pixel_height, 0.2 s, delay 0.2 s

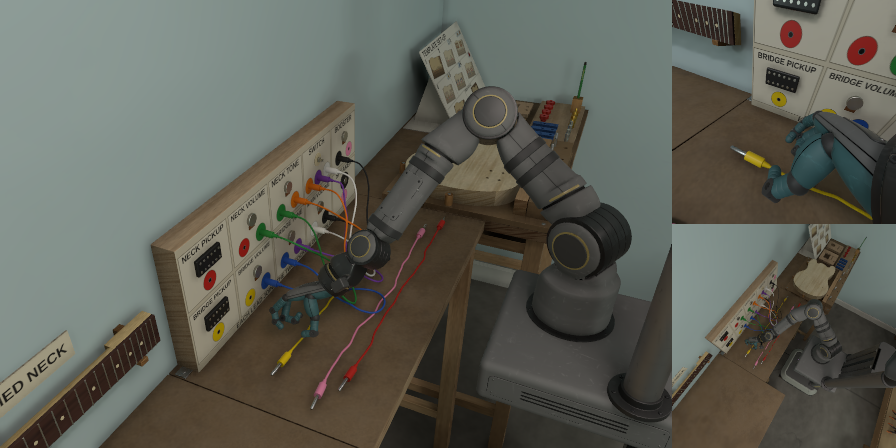R -97 757 814, -24 84 -49, -90 0 45, 24, tips 13 14 91, 13 65 92, 5 36 62. Base. Camera 797, -1 53 84, 100 2 0

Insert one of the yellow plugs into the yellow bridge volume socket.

R284353013500504500493t501505500i501493500m500500499 B500500500
